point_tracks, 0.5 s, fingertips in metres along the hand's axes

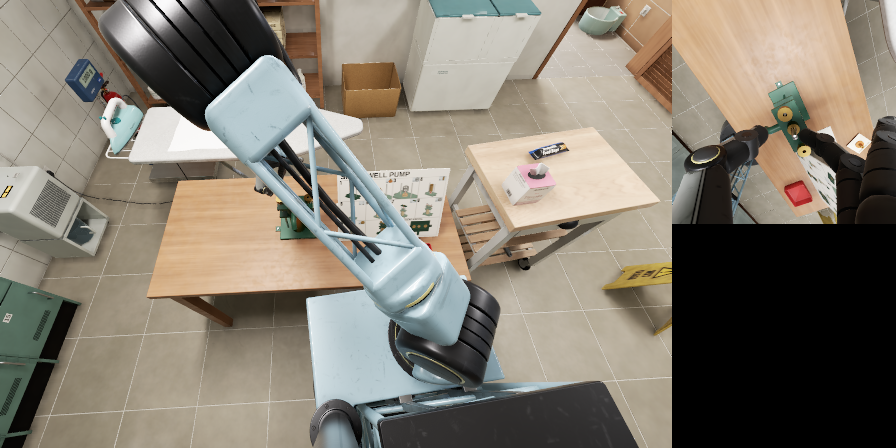R -205 -135 951, 0 49 87, 44 -78 44, 41, tips 0 -34 176, 30 121 160, 0 31 178, -30 121 160. Base. Camera 1880, 0 -49 -87
0: (266.1, 157.7, 0.846)
1: (268.7, 189.1, 0.937)
2: (278.5, 175.9, 0.964)
3 thumb: (0.000, -0.034, 0.176)
4 index: (0.030, 0.121, 0.160)
5 middle: (0.000, 0.031, 0.178)
6 ring: (-0.030, 0.121, 0.160)
base: (0.000, 0.000, 0.000)

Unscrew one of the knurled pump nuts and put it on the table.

0: (267.6, 160.8, 0.860)
1: (269.7, 191.3, 0.952)
2: (280.1, 178.7, 0.978)
3 thumb: (0.000, -0.033, 0.176)
4 index: (0.030, 0.125, 0.156)
6 ring: (-0.030, 0.125, 0.156)
